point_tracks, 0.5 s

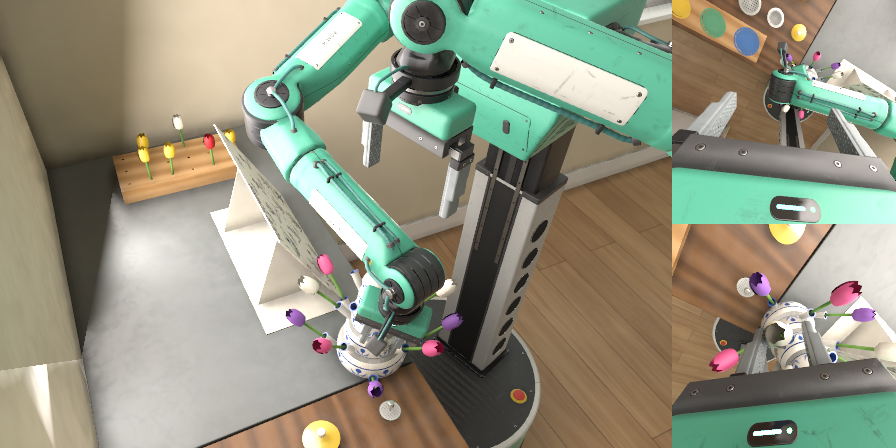R 74 202 1041, -18 59 78, -93 -36 5, 42. L 85 -52 701, -3 72 69, -68 -52 52, 110. Base. Camera 1862, 2 -73 -69
0: (396.3, 306.4, 0.947)
1: (394.8, 346.7, 1.039)
2: (361.1, 333.6, 1.042)
10: (420.9, 87.9, 0.619)
11: (368.2, 152.9, 0.735)
12: (451.3, 207.0, 0.667)
base: (0.000, 0.000, 0.000)

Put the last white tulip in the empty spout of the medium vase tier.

0: (400.6, 284.6, 0.910)
1: (398.4, 328.4, 1.003)
2: (363.8, 314.2, 1.007)
10: (421.2, 87.9, 0.619)
11: (368.5, 153.0, 0.735)
12: (451.6, 207.1, 0.667)
